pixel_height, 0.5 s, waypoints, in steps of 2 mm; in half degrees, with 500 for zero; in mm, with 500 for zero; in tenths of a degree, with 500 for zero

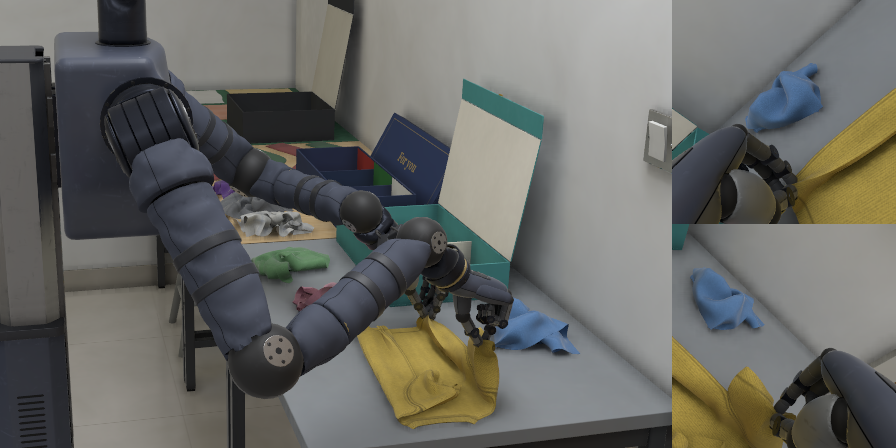R 241 656 1468, 11 99 6, 88 -13 45, 0, tips 15 40 123, 16 55 124, 6 45 63, -10 43 56, -22 42 51. L 176 713 1706, 7 100 2, -98 8 -19, 0, tips 17 -45 122, 21 -58 126, 4 -54 124, -13 -51 121, -28 -54 110. Base. Camera 1556, 1 31 95, 100 -2 0

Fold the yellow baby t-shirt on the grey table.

R476337450501501497500t502516494i503485494m500500500r500500500l501499501 L423310422501500497500t501486494i499513495m500504499r500501500l501501500 B500500500
